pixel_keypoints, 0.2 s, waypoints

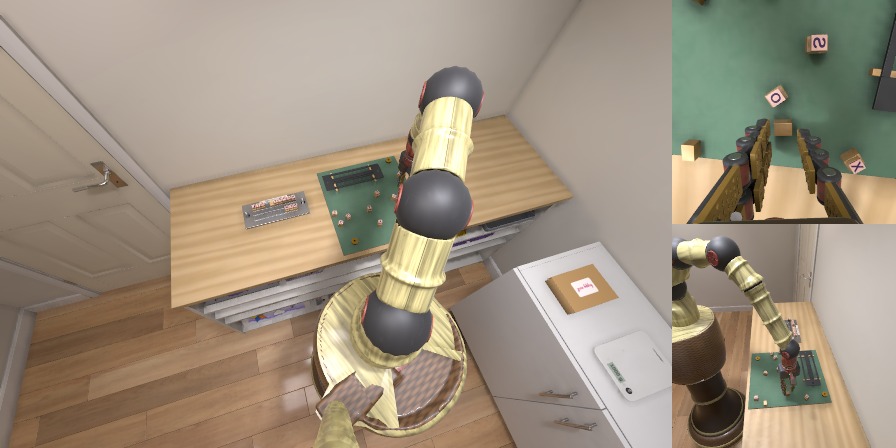R 281 -155 1169, 0 49 87, -43 -79 44, 28. Base. Camera 1016, 0 -48 -88

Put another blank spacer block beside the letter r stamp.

R571416503569451503563438503 B500500500
